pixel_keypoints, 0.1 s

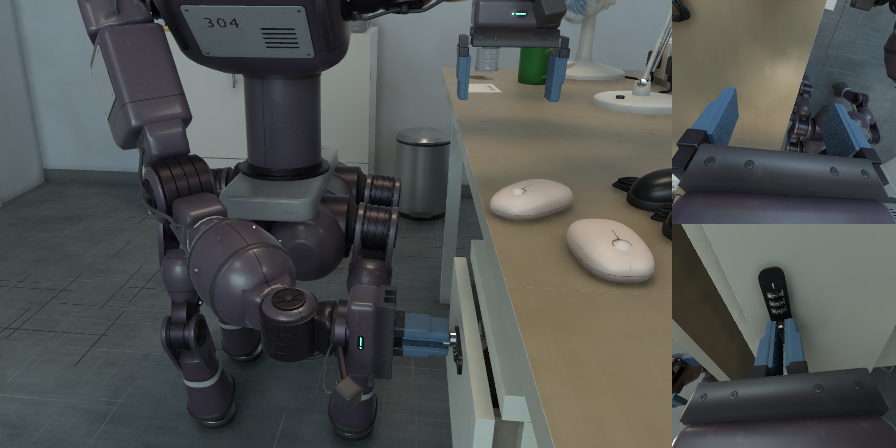R 117 129 700, 99 6 -12, -1 93 37, 7. L 206 -163 731, 0 93 36, -99 -5 11, 94. Camera 969, 0 -93 -36

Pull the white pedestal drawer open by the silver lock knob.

R458647507559647509558670505 L680141500621295500718298500
